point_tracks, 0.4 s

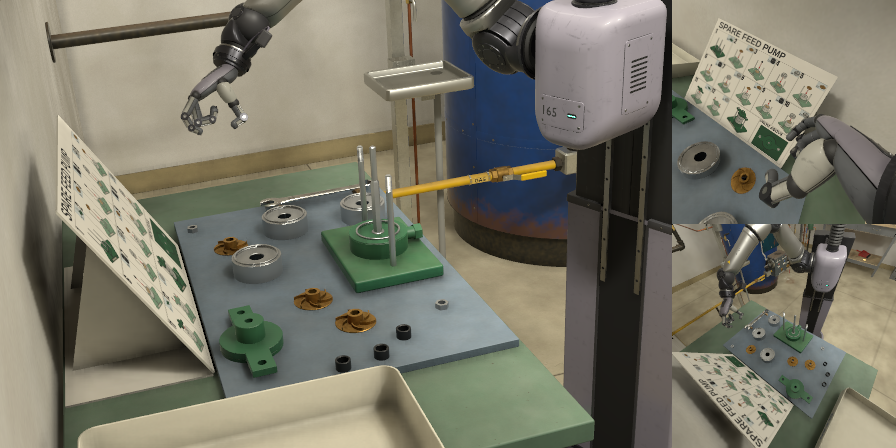R -193 -150 1482, 24 97 -5, -93 21 -29, 30, tips 13 10 91, 13 69 92, 6 37 63, -8 34 56. Base. Camera 658, -8 -91 -41
0: (200.4, 61.0, 1.488)
1: (232.0, 128.6, 1.490)
2: (202.1, 134.2, 1.475)
3: (0.013, 0.010, 0.091)
4: (0.013, 0.069, 0.092)
5: (0.006, 0.037, 0.063)
6: (-0.008, 0.034, 0.056)
base: (0.000, 0.000, 0.000)

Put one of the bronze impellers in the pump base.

0: (205.1, 129.5, 1.519)
1: (234.3, 196.2, 1.520)
2: (208.5, 201.6, 1.507)
3: (0.013, 0.013, 0.091)
4: (0.013, 0.065, 0.091)
6: (-0.009, 0.034, 0.056)
